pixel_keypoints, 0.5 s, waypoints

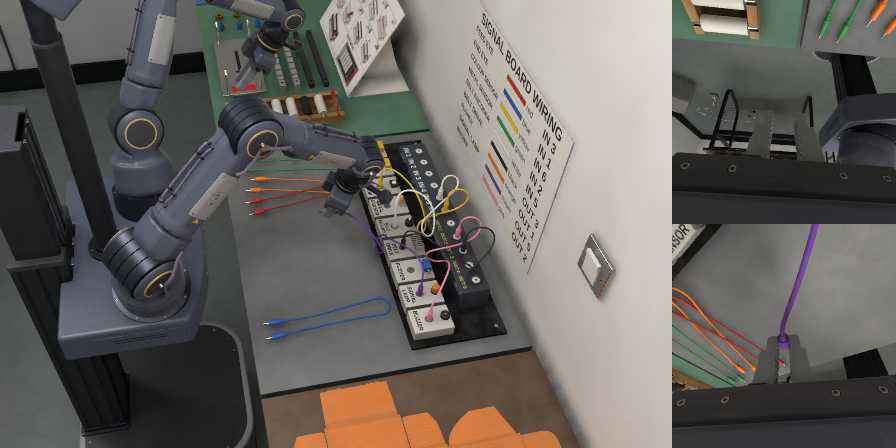R -15 -34 1672, -34 47 82, -31 76 -57, 11. L -242 -363 1840, -57 64 51, 21 72 -66, 22. Base. Camera 1328, 3 -68 -73

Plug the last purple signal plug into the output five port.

R564432441566478442565489445 L429233500 B500500500
